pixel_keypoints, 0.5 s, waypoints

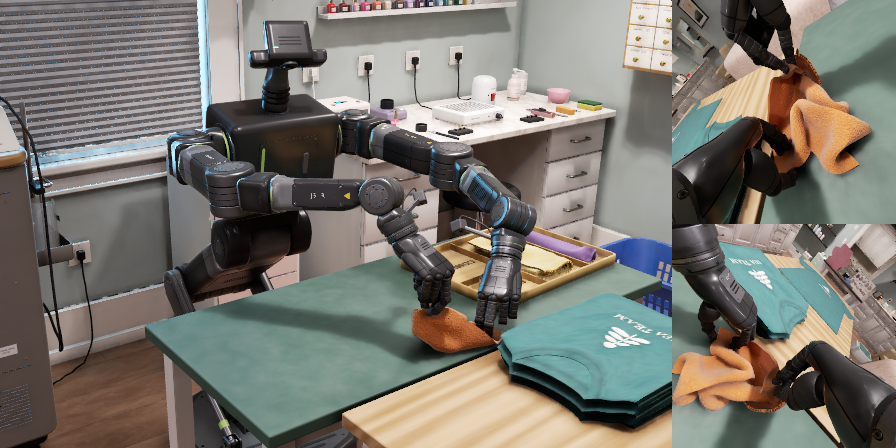R 171 151 1485, -1 94 34, 79 22 -57, 0, tips 14 37 125, 24 48 125, 6 50 124, -10 43 56, -22 42 51. L 291 200 1575, -2 95 32, 34 -30 89, 29, tips 15 -25 125, 24 -69 125, 6 -69 125, -10 -40 66, -21 -39 59. Base. Camera 738, 1 -94 -34

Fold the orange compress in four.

R597531500588621500598625500t507545473i493480489m499484489r500500500l501499501 L655573497651654493647665502t500491499i500508500m500508500r500500500l500500500 B500500500
